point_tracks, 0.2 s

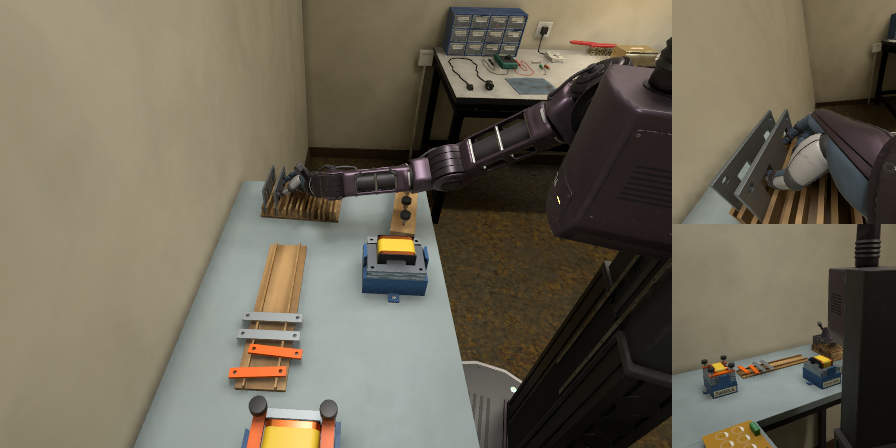R -147 -98 1033, -82 37 43, 10 -65 75, 25, tips 13 13 105, 12 66 106, 5 36 62, -8 34 55, -18 33 50. Base. Camera 662, 1 -75 -66
0: (316.3, 167.7, 0.981)
1: (279.3, 191.8, 1.016)
2: (282.7, 182.1, 1.050)
3: (0.013, 0.013, 0.105)
4: (0.012, 0.066, 0.106)
5: (0.005, 0.036, 0.062)
6: (-0.008, 0.034, 0.055)
7: (-0.018, 0.033, 0.050)
base: (0.000, 0.000, 0.000)

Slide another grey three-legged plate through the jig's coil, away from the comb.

0: (316.3, 168.0, 0.980)
1: (279.3, 191.7, 1.017)
2: (282.6, 182.4, 1.049)
3: (0.013, 0.012, 0.105)
4: (0.012, 0.060, 0.106)
5: (0.005, 0.037, 0.062)
6: (-0.008, 0.034, 0.054)
